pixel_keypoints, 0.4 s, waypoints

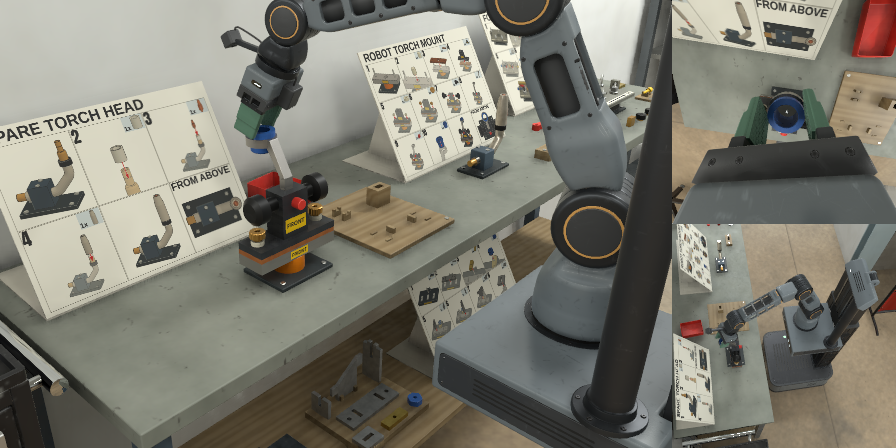R -130 -165 1142, -38 73 57, 44 -40 80, 45. Base. Camera 616, 1 -89 -45

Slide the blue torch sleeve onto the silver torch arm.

R443253500406359495432338505 B500500500
